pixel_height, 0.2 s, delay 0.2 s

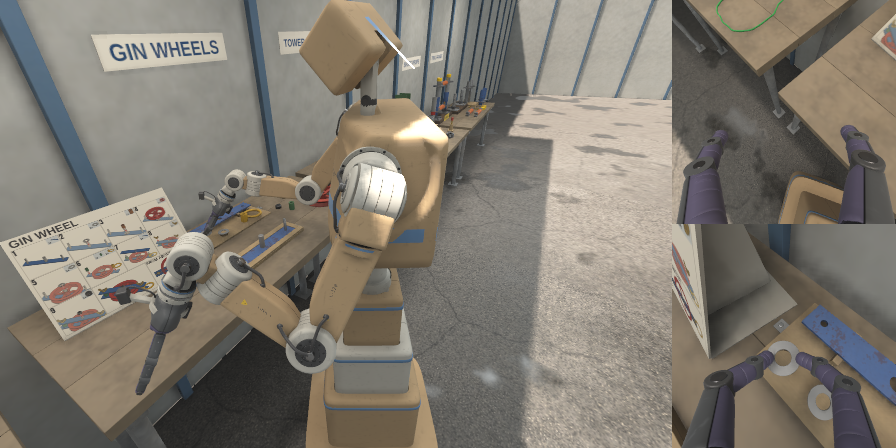R -517 613 1026, -60 79 -13, -21 0 98, 25, tips 0 -20 146, 0 21 147. L -384 514 403, -51 84 -17, -32 0 95, 126, tips 0 75 146, 0 -74 147. Base. Camera 678, -2 51 86, 100 4 0

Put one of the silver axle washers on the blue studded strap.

R218221106500520500485t500507498i500490497 L148352163500500500500i500500500 B500500500
